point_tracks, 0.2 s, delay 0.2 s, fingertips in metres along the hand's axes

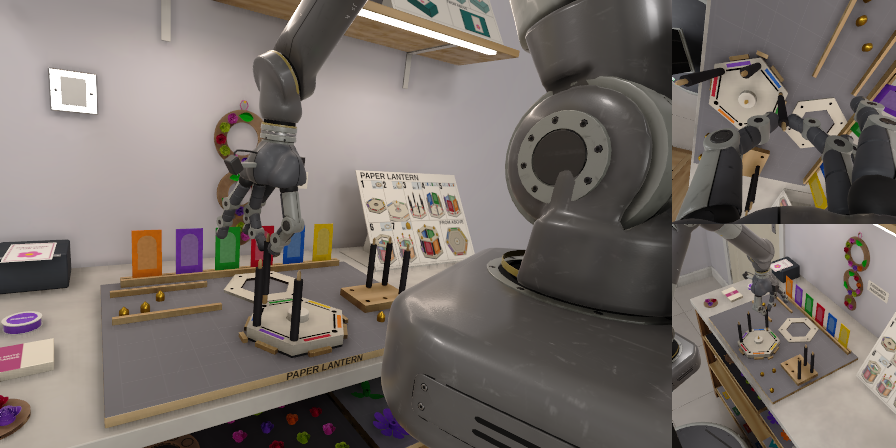R -121 30 692, -13 96 25, -77 -26 58, 9, tips 0 -18 175, 30 95 176, 0 14 177, -30 95 176. Base. Camera 351, 10 -97 -21
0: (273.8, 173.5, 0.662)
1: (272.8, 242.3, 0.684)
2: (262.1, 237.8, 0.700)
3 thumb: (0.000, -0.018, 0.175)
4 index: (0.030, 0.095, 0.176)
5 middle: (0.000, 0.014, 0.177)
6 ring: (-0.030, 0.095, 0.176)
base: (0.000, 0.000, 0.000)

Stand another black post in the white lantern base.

0: (273.4, 178.7, 0.664)
1: (270.7, 246.5, 0.688)
2: (263.3, 243.2, 0.699)
3 thumb: (0.000, -0.010, 0.172)
5 middle: (0.000, 0.001, 0.172)
